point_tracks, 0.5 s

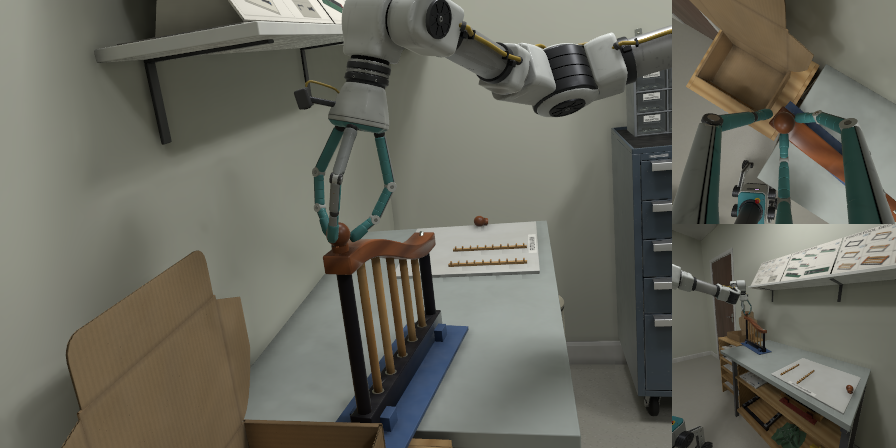R 3 11 866, -18 97 13, 25 -8 97, 35, tips 0 -26 199, 16 16 199, -19 11 198. Base. Camera 560, -14 -96 -25
0: (353.2, 145.4, 0.850)
1: (332.1, 233.3, 0.839)
2: (341.8, 229.4, 0.893)
3: (0.000, -0.026, 0.199)
4: (0.016, 0.016, 0.199)
5: (-0.019, 0.011, 0.198)
base: (0.000, 0.000, 0.000)

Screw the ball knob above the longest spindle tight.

0: (352.9, 145.7, 0.850)
1: (346.9, 236.1, 0.843)
2: (327.5, 227.3, 0.890)
5: (-0.019, 0.011, 0.197)
